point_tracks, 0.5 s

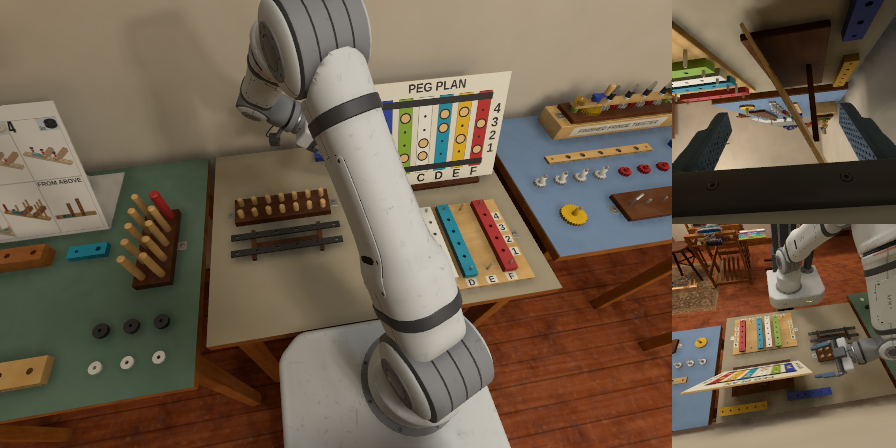R 21 -197 784, 83 26 50, -6 -84 55, 96. Base. Camera 675, 0 -55 -83
0: (299.6, 119.9, 0.725)
1: (345.5, 158.6, 0.753)
2: (341.9, 124.7, 0.816)
base: (0.000, 0.000, 0.000)

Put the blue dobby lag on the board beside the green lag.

0: (302.1, 115.9, 0.746)
1: (350.3, 148.1, 0.775)
2: (341.6, 116.2, 0.838)
